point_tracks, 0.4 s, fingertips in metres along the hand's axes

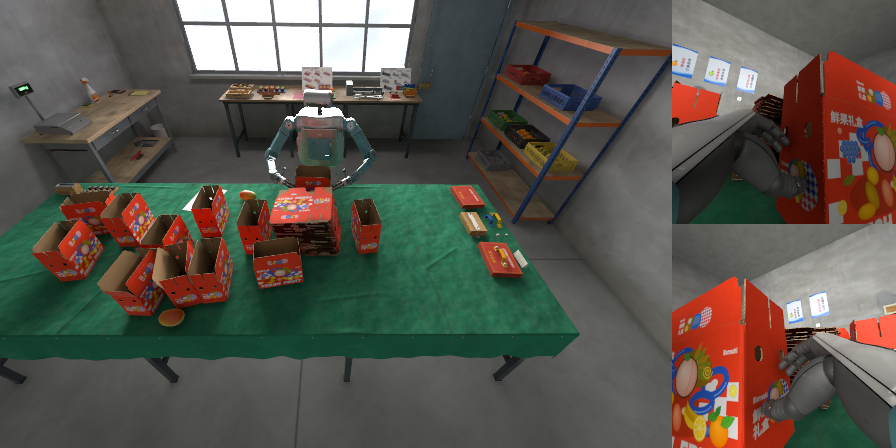R -305 -275 2042, 87 48 9, -1 20 -98, 52, tips 15 13 125, 21 80 126, 4 81 125. L -26 -268 2053, -89 45 2, -8 -20 98, 52, tips 15 -13 124, 21 -80 125, 4 -80 126. Base. Camera 1322, 1 -74 -67
0: (279.2, 177.7, 2.031)
1: (294.4, 185.4, 2.077)
2: (292.9, 186.1, 2.007)
3 thumb: (0.015, 0.013, 0.125)
4 index: (0.021, 0.080, 0.126)
5 middle: (0.004, 0.081, 0.125)
10: (345.9, 179.5, 2.050)
11: (331.2, 186.5, 2.088)
12: (331.8, 187.2, 2.018)
13 thumb: (0.015, -0.013, 0.124)
14 index: (0.021, -0.080, 0.125)
15 middle: (0.004, -0.080, 0.126)
base: (0.000, 0.000, 0.000)

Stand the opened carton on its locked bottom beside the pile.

0: (277.9, 181.4, 2.049)
1: (292.7, 190.0, 2.081)
2: (290.6, 189.4, 2.011)
3 thumb: (0.021, 0.014, 0.125)
4 index: (0.022, 0.080, 0.125)
10: (342.2, 182.7, 2.047)
11: (327.8, 190.8, 2.080)
12: (328.0, 190.1, 2.008)
13 thumb: (0.021, -0.014, 0.124)
14 index: (0.022, -0.080, 0.125)
15 middle: (0.004, -0.079, 0.126)
